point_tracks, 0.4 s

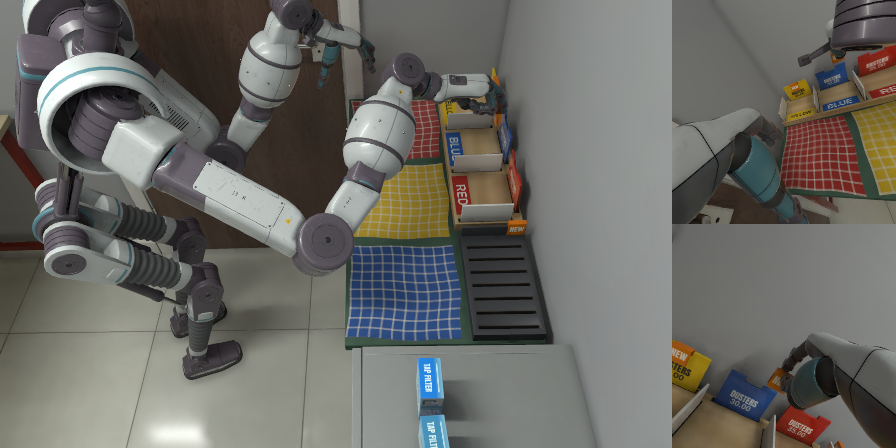R 368 -265 1387, 53 53 66, 84 -26 -47, 0, tips 28 74 141, 32 99 157, 7 50 80. L 27 -395 1495, 8 62 78, -91 36 -20, 119, tips 21 14 152, 30 -130 154, 6 -130 154. Base. Camera 1125, -8 -62 -78
0: (466.2, 80.8, 1.308)
1: (480.9, 116.4, 1.392)
2: (488.8, 113.6, 1.382)
3: (0.028, 0.074, 0.141)
4: (0.032, 0.099, 0.157)
5: (0.007, 0.050, 0.080)
10: (342.0, 33.6, 1.401)
11: (321.1, 81.9, 1.481)
12: (368.8, 65.5, 1.508)
13: (0.021, 0.014, 0.152)
14: (0.030, -0.130, 0.154)
15: (0.006, -0.130, 0.154)
base: (0.000, 0.000, 0.000)

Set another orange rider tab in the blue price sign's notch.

0: (477.4, 78.0, 1.345)
1: (491.1, 113.5, 1.427)
2: (498.9, 110.8, 1.418)
3: (0.028, 0.077, 0.139)
4: (0.032, 0.095, 0.156)
5: (0.008, 0.050, 0.081)
10: (342.1, 33.6, 1.401)
11: (321.2, 81.9, 1.481)
12: (368.9, 65.5, 1.508)
